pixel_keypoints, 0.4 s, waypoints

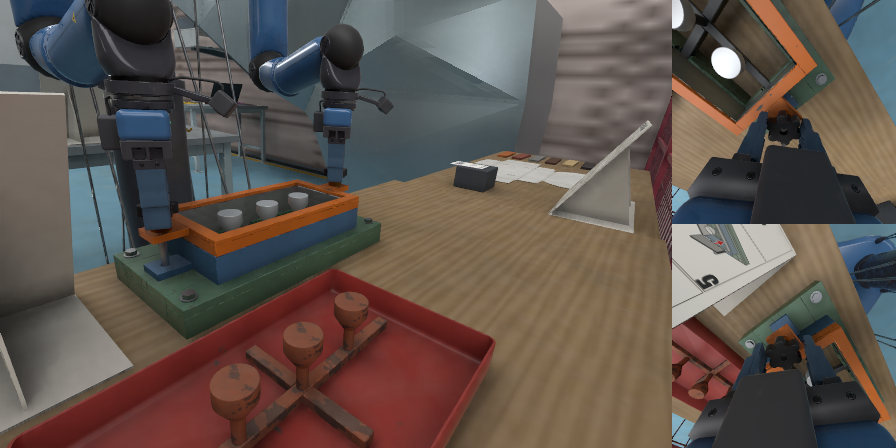R -225 -17 439, -6 93 35, -41 -34 84, 54. L 0 -103 694, -5 93 36, 6 -36 93, 46. Base. Camera 279, 5 -93 -36

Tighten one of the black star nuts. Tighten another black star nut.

R309330497347486547300473452 L502328499500418492498427505 B500500500
